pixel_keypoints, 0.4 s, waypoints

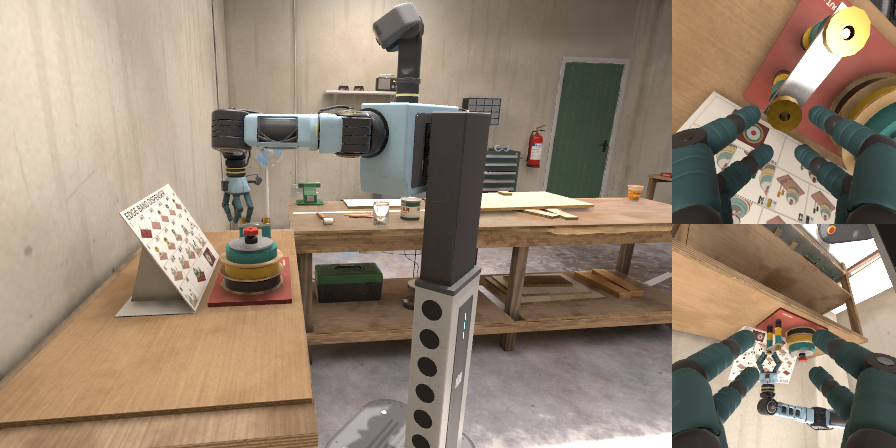R 123 -263 1589, -47 84 -28, 73 18 -66, 46, tips 19 -31 131, 19 31 131, -19 30 131, -19 -31 131. L -314 -20 1290, -1 97 25, 67 20 -72, 38, tips 19 27 130, 19 -27 131, -19 -17 129, -19 17 129. Base. Camera 1322, 2 -97 -26

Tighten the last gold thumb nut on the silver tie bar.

R543365500523399502537400497t500500500i500500500m500500500r500500500 L405435494417490515395491476t500500501i500499500m500489502r500510502 B500500500
